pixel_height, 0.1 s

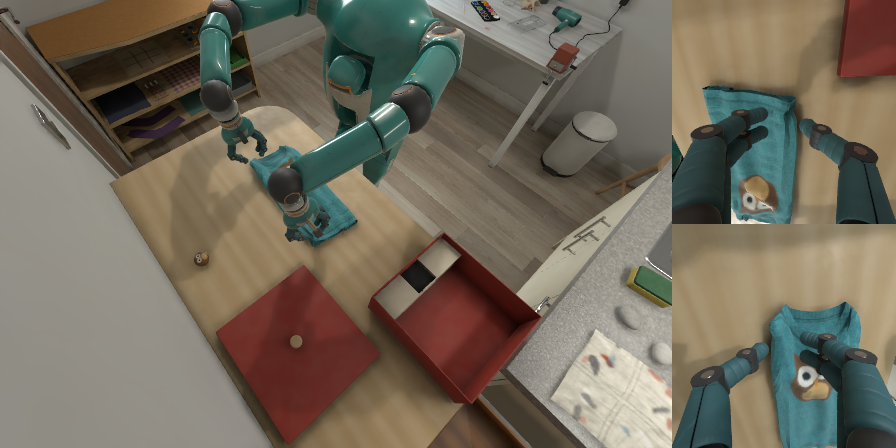R -248 729 653, 12 99 11, 80 -16 58, 34, tips 0 -26 145, 12 25 146, -12 25 146. L -58 730 391, 15 98 10, -81 18 -56, 34, tips 0 26 145, 12 -26 146, -12 -25 146. Base. Camera 799, 1 87 49, 100 -1 0

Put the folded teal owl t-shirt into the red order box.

R251150085497500504501t500500500i500501500m500500500 L310226084497500504499t500500500i500500500m500500500
